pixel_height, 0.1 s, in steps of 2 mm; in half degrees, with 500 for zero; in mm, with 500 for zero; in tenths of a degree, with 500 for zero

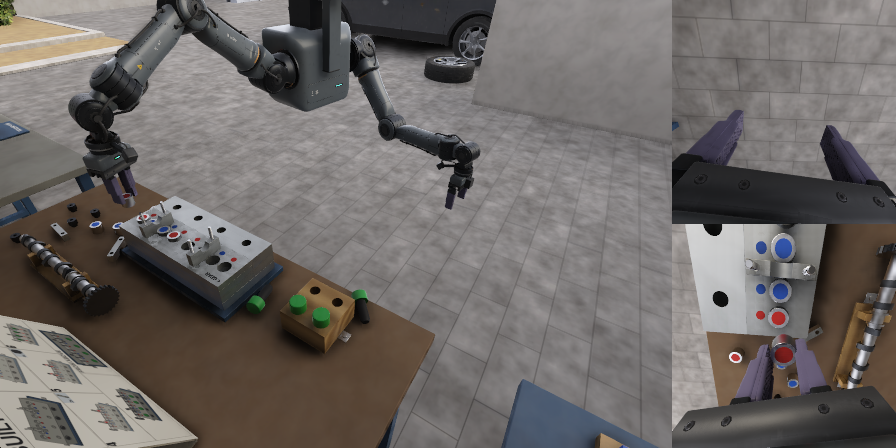R -521 495 752, 0 100 0, -32 0 -95, 29. L 487 794 1192, 0 100 0, 67 0 74, 94. Base. Camera 1526, 1 61 79, 100 -1 0

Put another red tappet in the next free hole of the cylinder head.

R132191527500507500471 L454199366 B500500500
